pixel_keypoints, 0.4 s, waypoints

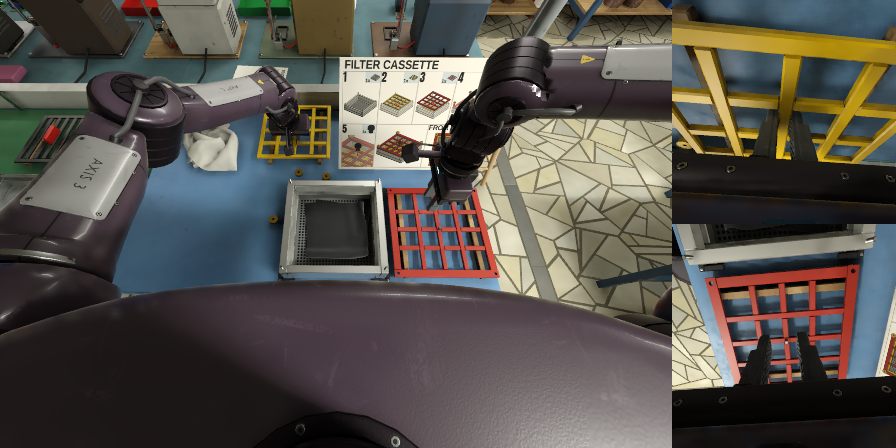R 212 -54 560, 0 42 91, 0 -91 42, 26. L -132 -284 818, 0 -1 100, -100 -1 0, 11. Base. Camera 667, 0 -42 -91

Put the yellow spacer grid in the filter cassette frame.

R617411498595476498592449498 L445352367450376388457376388 B500500500
